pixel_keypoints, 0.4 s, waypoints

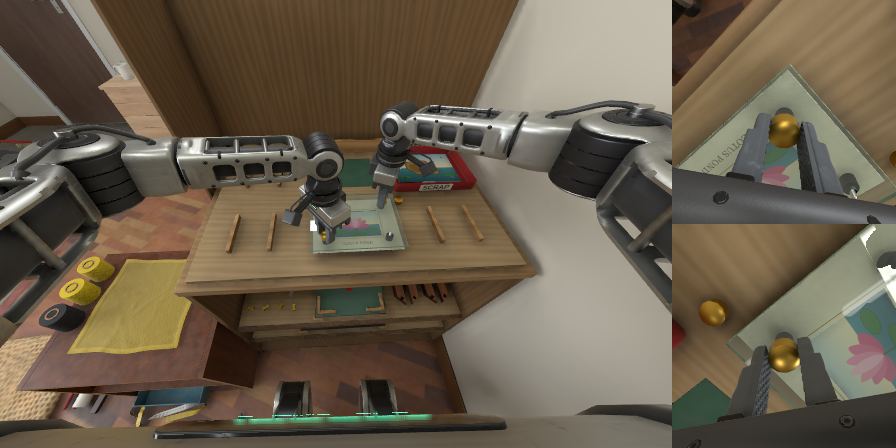R 125 -69 599, 0 63 78, -39 72 -58, 25. L -24 22 525, 0 63 78, -62 -61 49, 25. Base. Camera 1273, 0 -63 -78

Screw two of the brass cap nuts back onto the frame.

R554404502546449510544473492 L487457500480502504499524496 B500500500
